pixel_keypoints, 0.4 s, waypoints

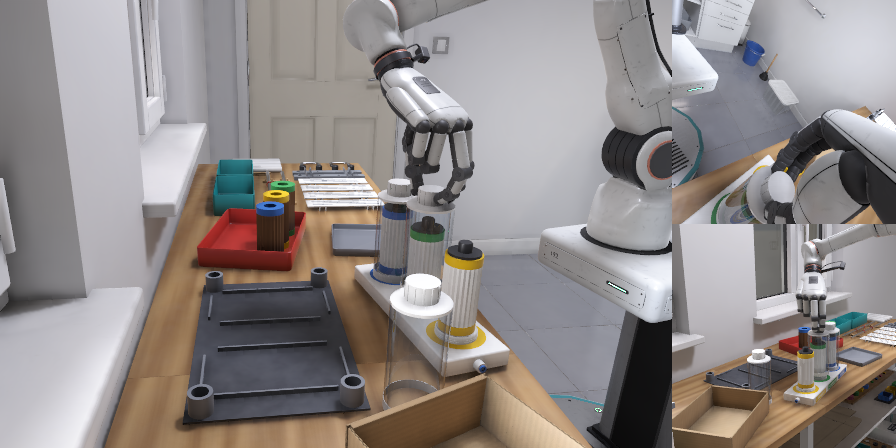R 158 -59 911, -2 94 34, 66 27 -70, 34, tips 21 38 176, 34 93 178, 9 93 178, -14 61 80, -31 59 72. Base. Camera 484, 3 -94 -33

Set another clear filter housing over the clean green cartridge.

R601333500585439494603447505t505549481i496474491m499477490r500500499l501500500 B500500500
